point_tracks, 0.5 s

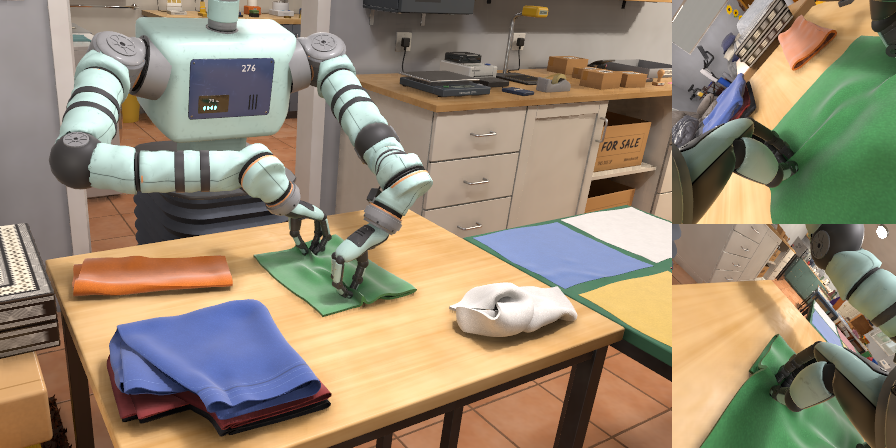R -52 48 1205, 0 92 40, 89 -19 42, 3, tips 13 33 103, 18 48 104, 3 49 104. L 24 108 1071, 0 91 41, 82 -23 52, 2, tips 14 -34 103, 18 -48 104, 3 -48 104. Base. Camera 1311, 6 -93 -37
0: (306.2, 188.7, 1.157)
1: (302.0, 249.7, 1.200)
2: (313.0, 247.2, 1.210)
3: (0.013, 0.033, 0.103)
4: (0.018, 0.048, 0.104)
5: (0.003, 0.049, 0.104)
10: (350.3, 222.0, 1.022)
11: (354.8, 285.7, 1.076)
12: (344.2, 289.4, 1.065)
13: (0.014, -0.034, 0.103)
14: (0.018, -0.048, 0.104)
15: (0.003, -0.048, 0.104)
base: (0.000, 0.000, 0.000)

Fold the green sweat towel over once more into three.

0: (307.4, 189.5, 1.158)
1: (303.8, 250.2, 1.202)
2: (313.4, 248.0, 1.211)
3: (0.014, 0.043, 0.099)
4: (0.017, 0.041, 0.102)
5: (0.004, 0.046, 0.103)
10: (351.8, 222.3, 1.023)
11: (355.8, 286.0, 1.078)
12: (346.2, 289.4, 1.067)
13: (0.015, -0.045, 0.099)
14: (0.017, -0.039, 0.101)
15: (0.003, -0.045, 0.103)
